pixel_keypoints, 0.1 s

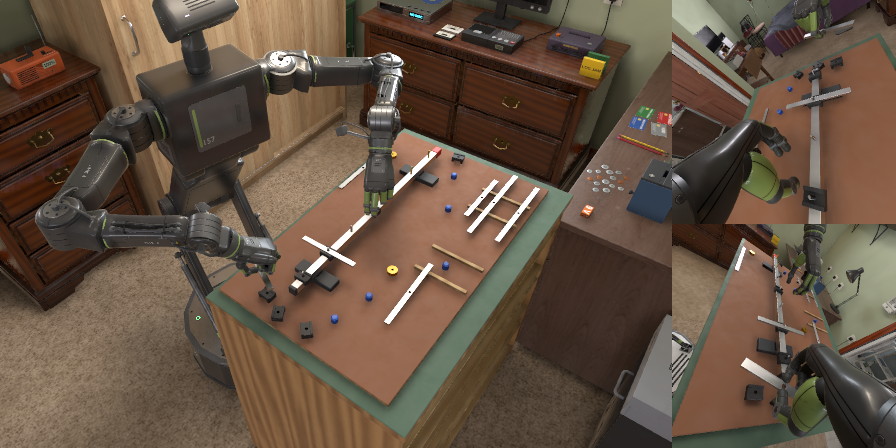R -174 113 1250, 2 72 70, 90 -32 30, 3, tips 17 33 106, 18 58 108, 6 45 63, -10 43 55, -22 42 51. L 95 -53 1404, 3 71 70, 11 -70 71, 38, tips 15 -20 125, 24 -73 126, 6 -74 126, -10 -40 66, -21 -39 60. Base. Camera 1926, -3 -72 -70

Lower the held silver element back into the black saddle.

R440513512442567512448563512t499503497i501494497m500500501r500500500l500500500 L536415500535456501534481497t500500500i500500500m500500500r500500500l500500500 B500500500
